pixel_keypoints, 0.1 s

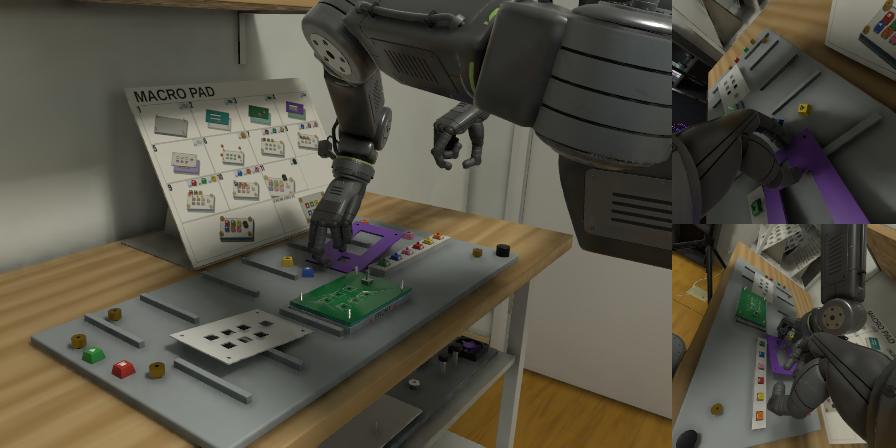R 191 -85 986, -3 95 30, -92 9 -37, 11, tips 15 23 90, 14 56 91, 6 36 62, -8 34 55, -18 33 50. L -4 44 963, 9 89 46, 56 -42 71, 34, tips 12 -16 104, 20 -62 105, 6 -64 105, -8 -35 51, -17 -34 46. Base. Camera 361, 3 -95 -30

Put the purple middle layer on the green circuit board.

R625304500t500500500i500501500m500500500l500500500 L490437502504534496489552507t502485497i499510498m499508498r500499498l500501499 B500500500
